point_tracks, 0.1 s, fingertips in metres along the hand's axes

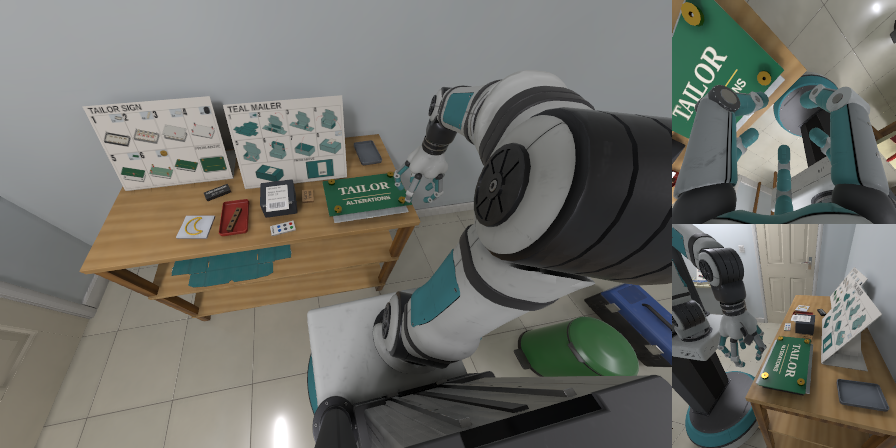R 244 -105 683, 0 57 82, -1 82 -57, 70, tips 0 -43 147, 41 -13 147, 25 35 146, -25 35 147, -41 -13 147. Base. Head -11 55. Camera 1468, 0 -57 -82
0: (428.5, 156.6, 0.584)
1: (412.2, 178.2, 0.708)
2: (417.9, 199.8, 0.657)
3 thumb: (0.000, -0.043, 0.147)
4 index: (0.041, -0.013, 0.147)
5 middle: (0.025, 0.035, 0.146)
6 ring: (-0.025, 0.035, 0.147)
7 little: (-0.041, -0.013, 0.147)
base: (0.000, 0.000, 0.000)
head: (-0.200, 0.964)

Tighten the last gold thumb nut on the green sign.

done
